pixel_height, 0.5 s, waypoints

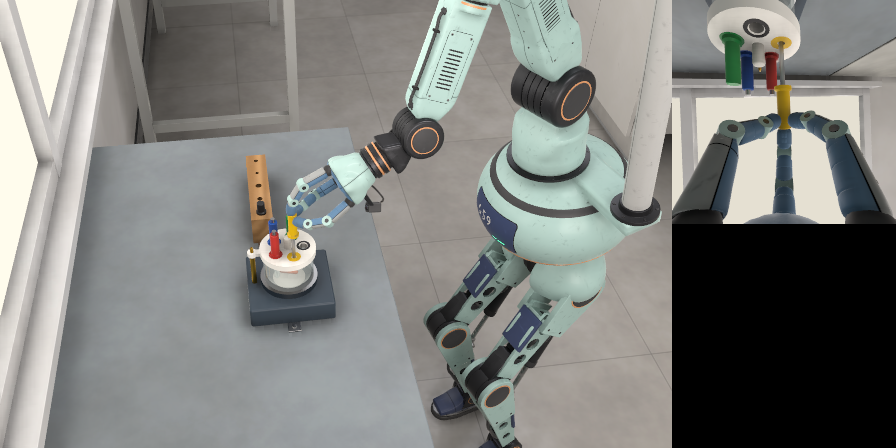R -71 880 1041, -83 48 -29, 3 -47 -88, 8, tips 0 -13 146, 12 7 146, -8 5 145. Base. Camera 1109, 0 66 75, 100 0 0

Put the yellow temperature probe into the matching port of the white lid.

R296231186500500500492t501519489i479480482m512492492 B500500500
